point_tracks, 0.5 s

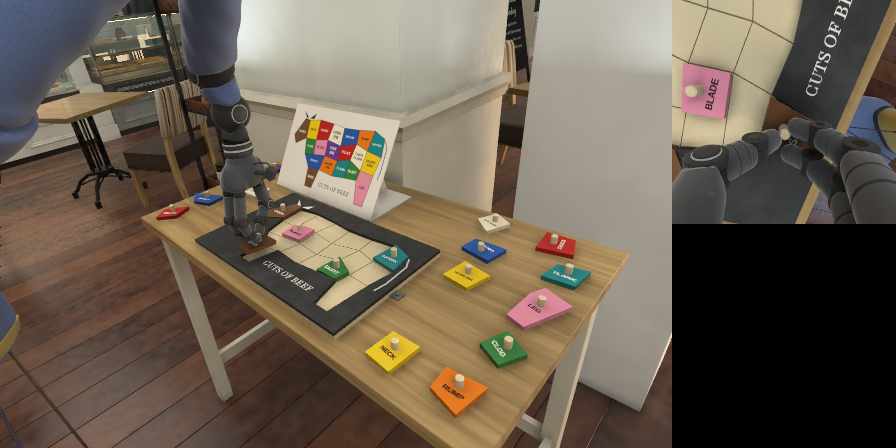R -184 15 942, 10 90 43, -51 41 -75, 2, tips 0 -14 177, 15 13 179, -15 8 177. Base. Camera 529, -10 -86 -49
0: (243.6, 179.6, 0.890)
1: (256.8, 227.6, 0.950)
2: (250.4, 231.7, 0.933)
3: (0.000, -0.014, 0.177)
4: (0.015, 0.013, 0.179)
5: (-0.015, 0.008, 0.177)
base: (0.000, 0.000, 0.000)

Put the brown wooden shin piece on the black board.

0: (244.1, 182.6, 0.894)
1: (257.1, 230.4, 0.953)
2: (251.4, 234.2, 0.938)
3: (0.000, -0.010, 0.175)
4: (0.015, 0.008, 0.177)
